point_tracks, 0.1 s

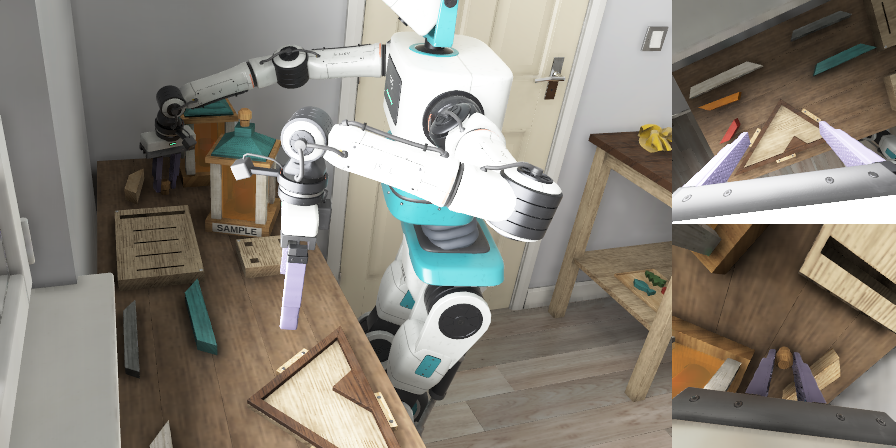R -453 -104 1706, -23 72 65, -79 25 -56, 30. L -72 104 981, -13 86 49, -7 -50 86, 128. Base. Camera 816, 8 -87 -49
0: (166.5, 147.3, 1.628)
1: (172.5, 181.6, 1.720)
2: (154.6, 185.7, 1.692)
10: (296.2, 223.1, 0.923)
11: (287.6, 264.2, 1.045)
12: (288.3, 321.9, 0.917)
base: (0.000, 0.000, 0.000)

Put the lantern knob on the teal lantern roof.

0: (166.4, 146.0, 1.626)
1: (167.1, 181.6, 1.710)
2: (160.0, 183.3, 1.698)
10: (296.1, 222.9, 0.923)
11: (287.6, 264.0, 1.045)
12: (288.2, 321.7, 0.917)
